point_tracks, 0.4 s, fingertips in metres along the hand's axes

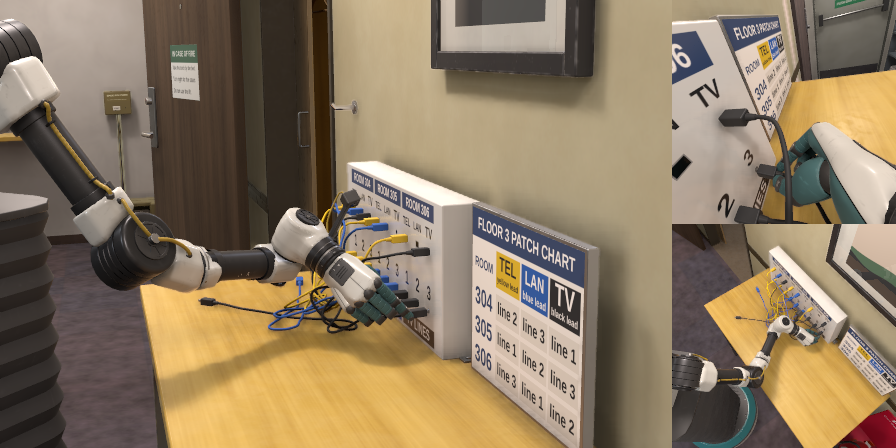R 111 143 1498, 76 61 24, 16 19 -97, 0, tips 13 37 124, 16 56 126, 7 43 72, -10 40 64, -21 40 58. Base. Camera 496, -2 -98 -19
0: (347.5, 266.9, 1.469)
1: (401.8, 309.4, 1.507)
2: (404.7, 312.8, 1.488)
3 thumb: (0.013, 0.037, 0.124)
4 index: (0.016, 0.056, 0.126)
5 middle: (0.007, 0.043, 0.072)
6 ring: (-0.010, 0.040, 0.064)
7 little: (-0.021, 0.040, 0.058)
base: (0.000, 0.000, 0.000)

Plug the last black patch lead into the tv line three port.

0: (356.5, 264.2, 1.475)
1: (410.5, 306.2, 1.514)
2: (413.6, 309.7, 1.494)
3 thumb: (0.016, 0.045, 0.122)
4 index: (0.018, 0.045, 0.123)
5 middle: (0.007, 0.043, 0.071)
6 ring: (-0.010, 0.040, 0.063)
7 little: (-0.021, 0.040, 0.057)
